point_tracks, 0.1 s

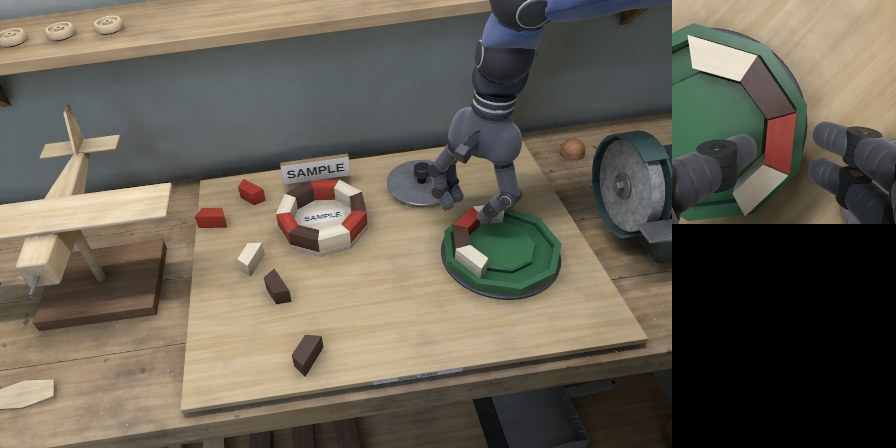R 221 -34 929, -2 74 67, -75 -46 48, 40, tips 0 -32 177, 15 31 178, -15 30 178. Base. Camera 737, -8 -72 -69
0: (482.7, 142.1, 0.849)
1: (483.9, 210.6, 0.915)
2: (452.8, 194.6, 0.944)
3: (0.000, -0.032, 0.177)
4: (0.015, 0.031, 0.178)
5: (-0.015, 0.030, 0.178)
base: (0.000, 0.000, 0.000)

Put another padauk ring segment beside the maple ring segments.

0: (457.6, 130.7, 0.839)
1: (463.0, 198.7, 0.910)
2: (428.4, 186.0, 0.932)
3: (0.000, -0.032, 0.176)
4: (0.015, 0.031, 0.177)
5: (-0.015, 0.031, 0.178)
